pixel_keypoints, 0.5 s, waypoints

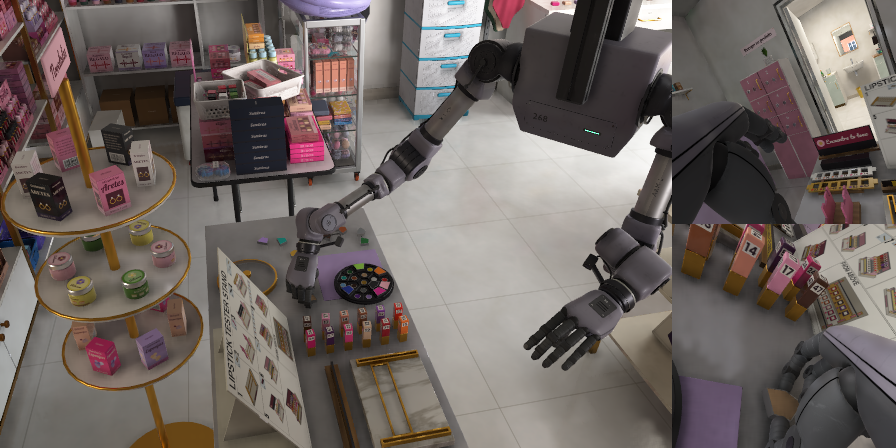R -76 212 1600, -1 82 57, -23 56 -80, 12, tips 16 26 109, 22 63 110, 5 43 74, -11 40 66, -27 37 59. L 380 220 1053, -53 76 38, 63 6 77, 96, tips 15 12 123, 26 -105 124, 5 -106 125, -16 -106 122, -40 -102 103. Base. Camera 1102, 0 -81 -58

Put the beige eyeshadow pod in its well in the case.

R471555493473602490471609497t501506497i500494497m500500494r500500494l500500495 L754609500 B500500500
